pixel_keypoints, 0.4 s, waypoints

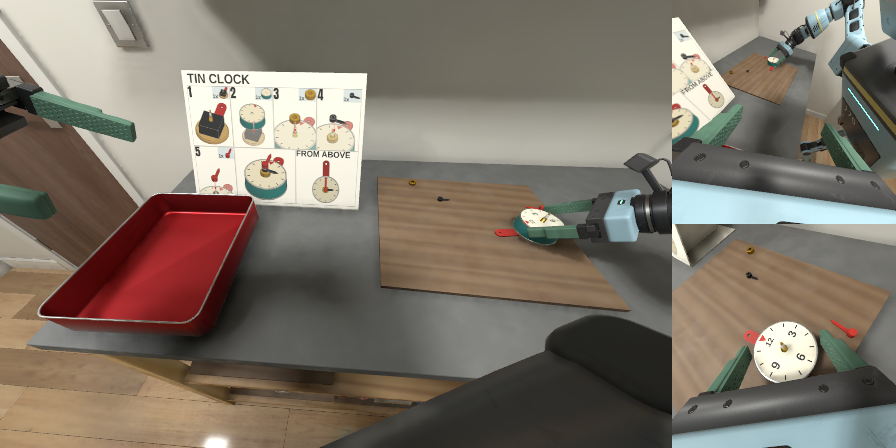R 444 -8 478, -49 7 87, 76 -47 46, 95. L -223 -58 197, 91 21 37, 11 72 -69, 110. Base. Camera 1241, 0 -70 -71

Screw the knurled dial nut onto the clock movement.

R788416473697485442698436475 L088317499 B500500500
